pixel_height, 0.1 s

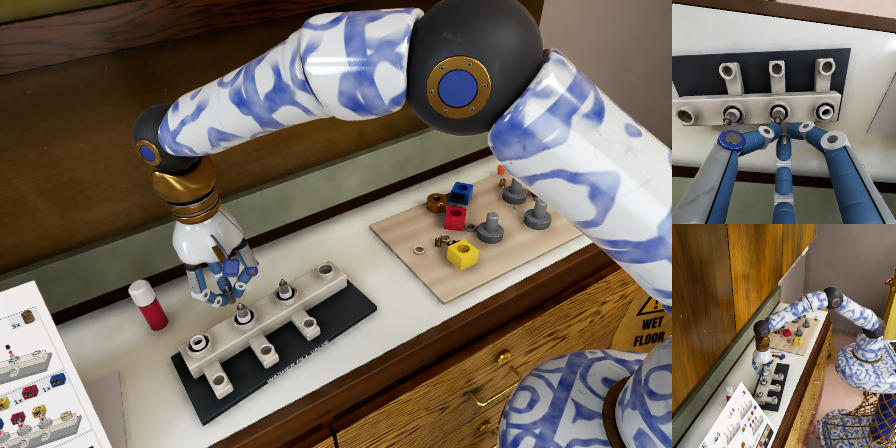R -204 443 421, 0 100 1, -100 0 -7, 8, tips 0 -12 146, 11 6 147, -11 6 146. Base. Camera 562, -6 62 78, 100 9 0

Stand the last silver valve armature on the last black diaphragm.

R199306116500500501492t500510496i488493493m512493493 B500500500
